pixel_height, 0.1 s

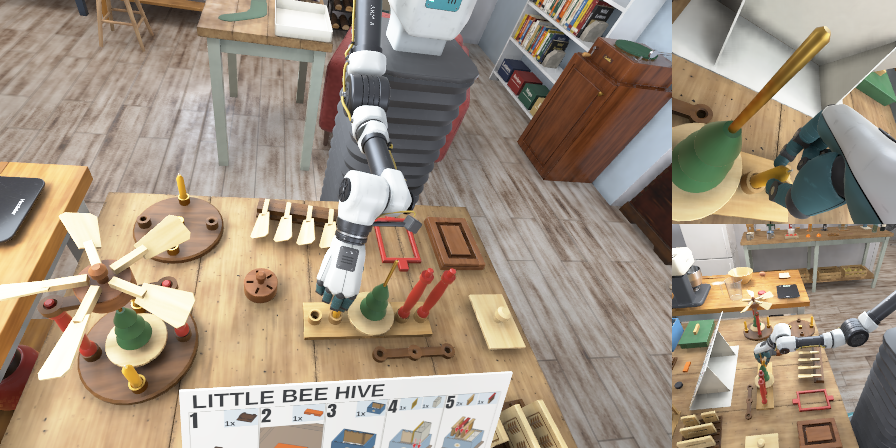R 115 622 357, 0 100 0, -18 0 -98, 4, tips 15 31 124, 17 57 125, 7 44 72, -10 40 64, -21 39 58. Base. Camera 714, 12 74 66, 99 -17 0

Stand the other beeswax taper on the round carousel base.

R341299098500500500496t501511497i501489497m500500497r500500497l501500497
